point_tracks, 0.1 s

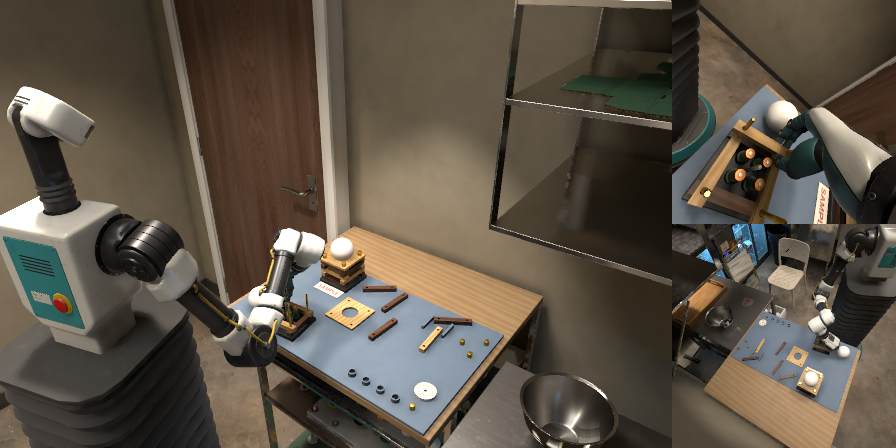R -157 216 1492, 4 88 48, -81 -25 53, 12, tips 15 33 124, 24 60 125, 7 60 125, -10 43 55, -22 42 51. Base. Camera 983, -5 -87 -48
0: (278.5, 262.0, 1.435)
1: (286.4, 297.6, 1.484)
2: (278.3, 294.1, 1.501)
3: (0.015, 0.033, 0.124)
4: (0.024, 0.060, 0.125)
5: (0.007, 0.060, 0.125)
6: (-0.010, 0.043, 0.055)
7: (-0.022, 0.042, 0.051)
base: (0.000, 0.000, 0.000)

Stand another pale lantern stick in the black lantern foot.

0: (278.8, 263.9, 1.438)
1: (285.2, 298.7, 1.490)
2: (280.1, 296.5, 1.501)
3: (0.018, 0.043, 0.122)
4: (0.024, 0.055, 0.124)
5: (0.006, 0.056, 0.123)
6: (-0.011, 0.043, 0.055)
7: (-0.021, 0.042, 0.051)
